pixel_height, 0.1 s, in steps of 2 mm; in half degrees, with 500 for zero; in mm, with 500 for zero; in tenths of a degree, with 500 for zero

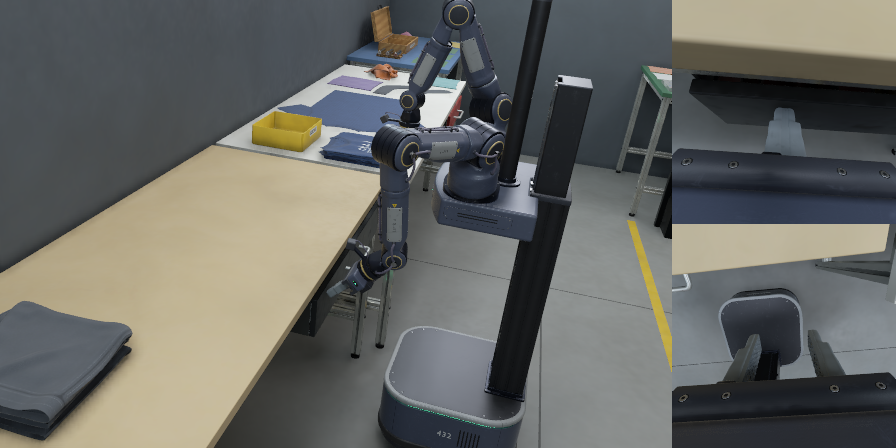R 291 721 2085, 0 100 0, 30 0 95, 51. L 65 924 1548, -68 71 21, 29 0 96, 0. Base. Camera 1633, 3 42 91, 100 -8 0

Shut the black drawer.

R403163456 L335289358499500499511 B500500500
